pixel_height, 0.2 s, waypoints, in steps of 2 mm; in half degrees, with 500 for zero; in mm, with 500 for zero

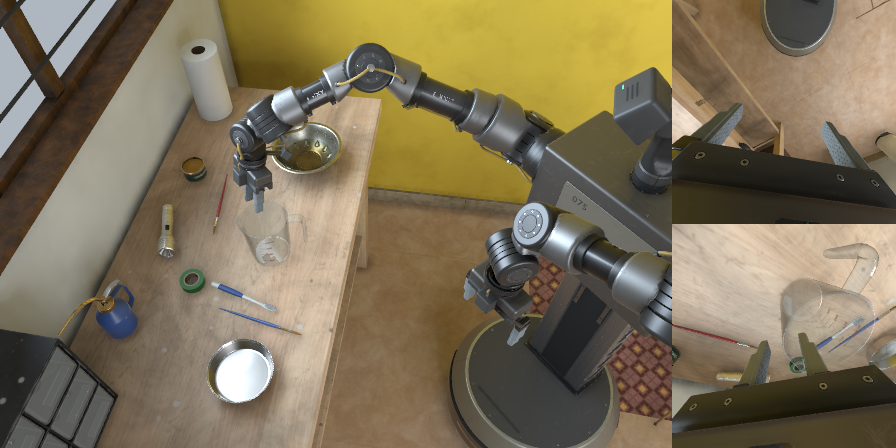R -265 1077 880, -13 98 -17, 58 -7 -82, 40. L 245 991 506, 0 100 0, 56 0 -83, 110. Camera 2104, -4 80 60, 100 6 0

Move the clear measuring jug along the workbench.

R253208503500500500500 L490315556
